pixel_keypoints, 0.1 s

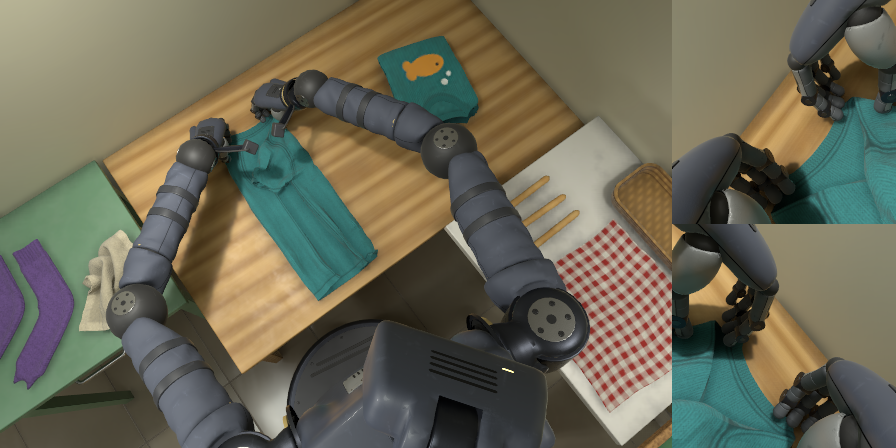R -148 -238 1274, -2 33 94, -86 -48 15, 30, tips 15 24 124, 21 69 125, 4 70 125, -13 71 122, -28 73 109. L -250 -171 1257, 7 28 96, 14 95 -28, 30, tips 15 -24 124, 21 -69 125, 4 -70 125, -12 -70 122, -28 -72 109. Base. Camera 1990, 0 -26 -96

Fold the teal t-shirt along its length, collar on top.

R431303503446354502425338503t499500500i500500500m500500500r500500500l500500500 L375353503391405502389371503t500500500i500500500m500500500r500500500l500500500 B500500500
